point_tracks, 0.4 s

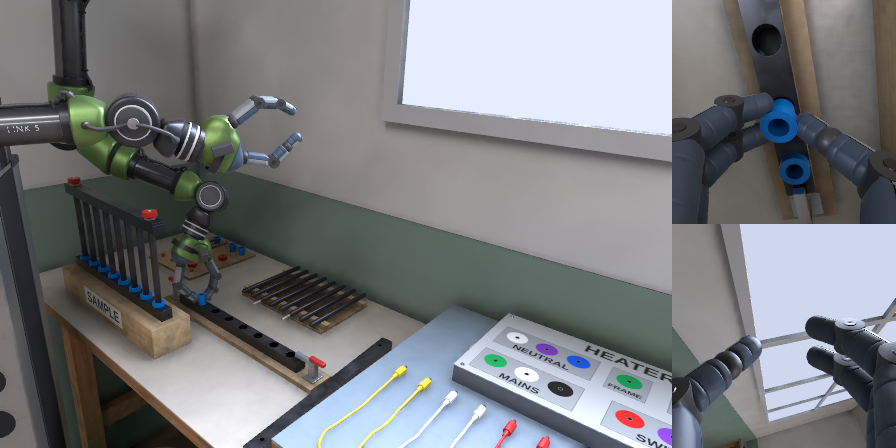R -77 -162 795, 92 -32 24, -21 -89 -41, 30, tips 0 -24 146, 12 23 147, -12 23 147. L -323 169 1162, 11 96 26, -85 23 -48, 14, tips 0 15 143, 12 -15 146, -12 -16 146. Base. Camera 619, 3 -94 -34
0: (216.3, 144.6, 0.766)
1: (291.6, 138.4, 0.805)
2: (284.1, 108.7, 0.785)
3: (0.000, -0.024, 0.146)
4: (0.012, 0.023, 0.147)
5: (-0.012, 0.023, 0.147)
10: (190.0, 246.3, 1.132)
11: (192.6, 296.0, 1.154)
12: (206.4, 291.8, 1.170)
13: (0.000, 0.015, 0.143)
14: (0.012, -0.015, 0.146)
15: (-0.012, -0.016, 0.146)
base: (0.000, 0.000, 0.000)

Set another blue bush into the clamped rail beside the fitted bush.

0: (216.4, 144.6, 0.766)
1: (291.6, 138.4, 0.805)
2: (284.1, 108.7, 0.785)
10: (192.1, 250.1, 1.119)
11: (196.0, 297.4, 1.157)
12: (204.3, 294.9, 1.166)
13: (0.000, -0.008, 0.132)
14: (0.012, 0.004, 0.137)
15: (-0.012, 0.006, 0.135)
